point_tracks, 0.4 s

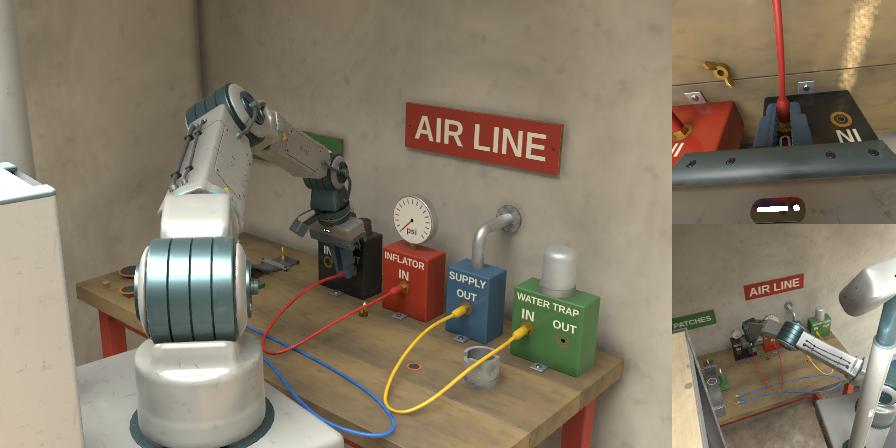R 18 92 1628, 18 86 49, -72 -22 65, 13. Camera 660, 0 -95 -31
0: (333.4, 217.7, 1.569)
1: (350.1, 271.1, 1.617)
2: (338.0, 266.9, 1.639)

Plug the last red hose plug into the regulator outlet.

0: (332.9, 218.2, 1.567)
1: (352.8, 272.8, 1.609)
2: (334.5, 266.3, 1.642)
